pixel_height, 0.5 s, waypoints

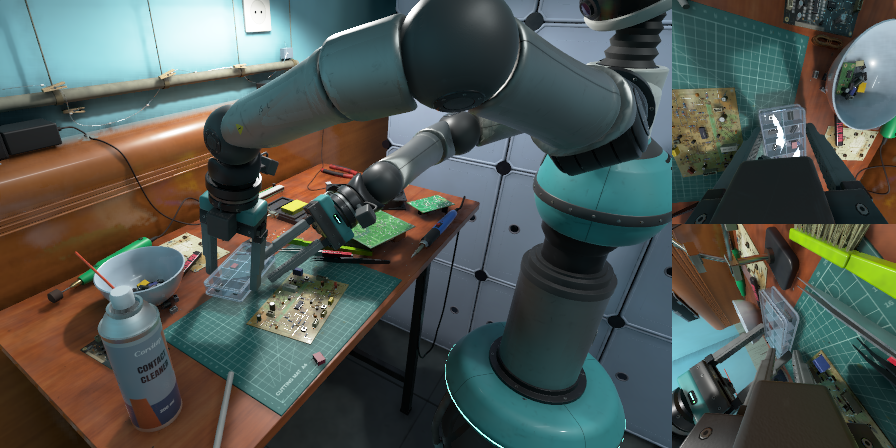R -103 356 523, -78 42 -45, 54 82 -17, 24. L -154 358 506, -15 98 15, -94 -19 29, 63. Camera 390, 0 47 88, 100 0 0

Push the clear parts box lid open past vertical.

R258264033 L233277025500500500490
